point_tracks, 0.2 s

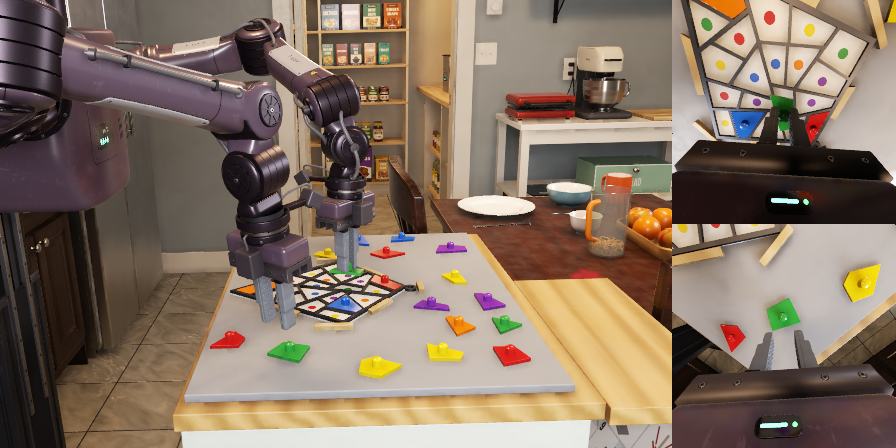R -80 126 873, 10 92 37, 77 17 -62, 27. L 19 68 1111, 2 96 28, 61 -23 76, 13. Base. Camera 443, -2 -96 -28
0: (264.7, 234.5, 0.829)
1: (265.0, 310.4, 0.887)
2: (289.2, 319.2, 0.858)
10: (344.8, 195.0, 1.078)
11: (351.6, 259.2, 1.123)
12: (340.4, 264.5, 1.098)
base: (0.000, 0.000, 0.000)

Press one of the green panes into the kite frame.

0: (267.9, 238.7, 0.835)
1: (268.0, 313.7, 0.894)
2: (292.2, 322.5, 0.865)
10: (344.4, 199.9, 1.081)
11: (349.1, 264.7, 1.122)
12: (342.3, 268.0, 1.106)
